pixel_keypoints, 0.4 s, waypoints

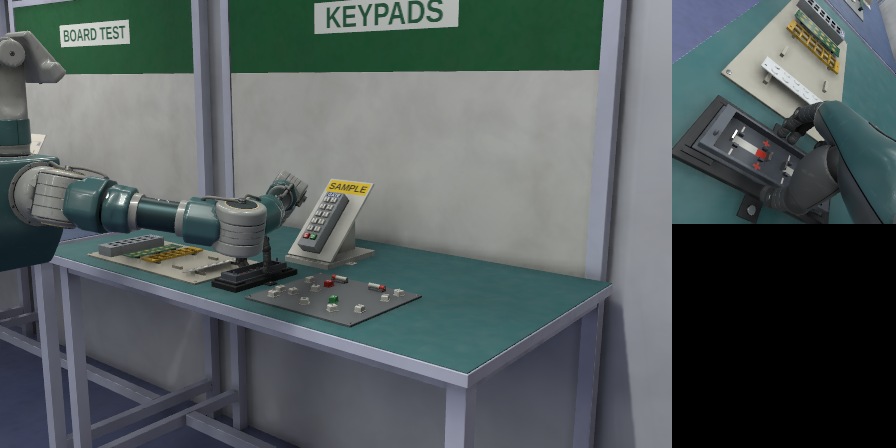R -197 102 1745, 1 98 19, -77 -12 63, 60, tips 15 9 124, 24 84 125, 7 84 125, -10 41 62, -22 40 56. Base. Camera 1300, 0 -98 -20

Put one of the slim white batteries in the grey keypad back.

R417488500431564499406556501t500499500i500500500m500500500r500500503l501500503
